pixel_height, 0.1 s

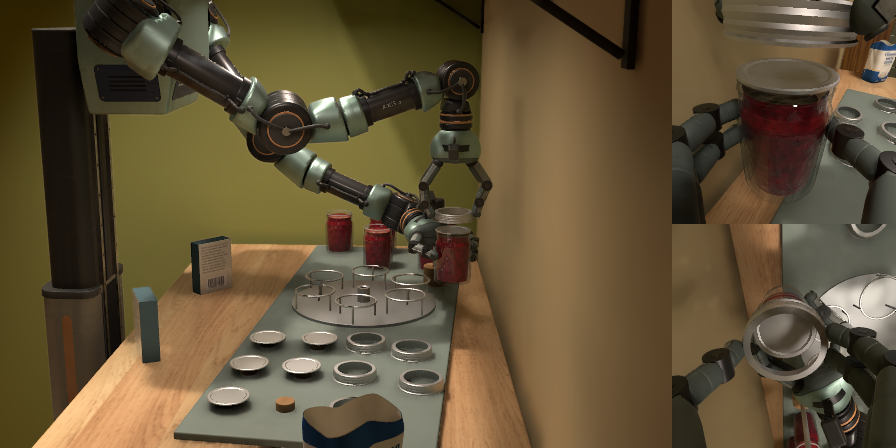R 215 349 1601, 0 100 0, -99 0 12, 63, tips 0 -40 145, 12 41 146, -12 40 146. L 213 433 1602, 33 12 -94, -94 0 -34, 61, tips 0 39 145, 12 -39 146, -12 -39 146. Base. Camera 587, 0 23 97, 100 1 0

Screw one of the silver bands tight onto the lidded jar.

R453211233499500500485t500529493i500476496m500476496 L451252154500500500486t500463488i500531493m500531493 B500500500
